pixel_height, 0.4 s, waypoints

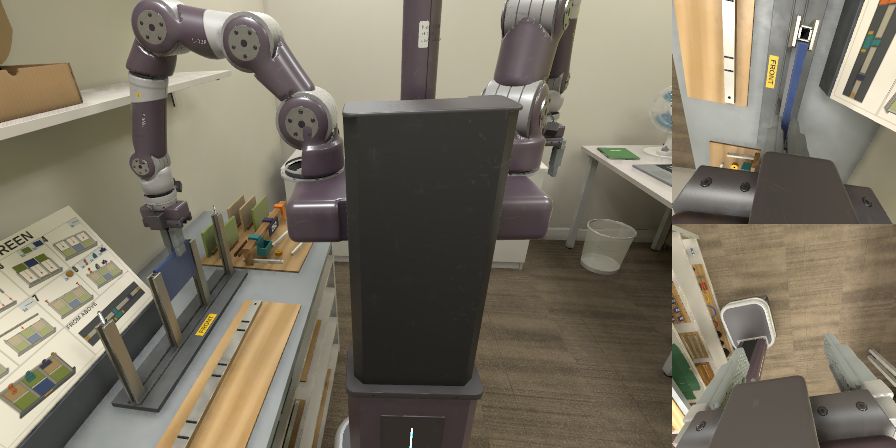R 498 350 910, 0 100 0, 100 0 -6, 94. L -413 449 757, 1 100 0, -99 1 17, 8. Base. Camera 683, -2 47 88, 100 5 0

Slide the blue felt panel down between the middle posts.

R531170333500500500500 L186280139500500501499 B500500500
